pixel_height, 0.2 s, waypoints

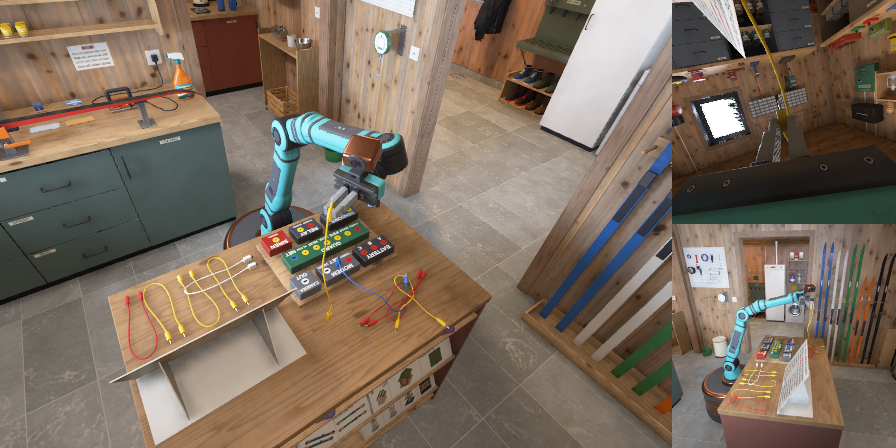R 15 492 585, -60 16 -78, 79 0 -61, 11. Base. Camera 979, 3 67 74, 100 -4 0

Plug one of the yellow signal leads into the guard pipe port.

R332216465500499501489 B500499500
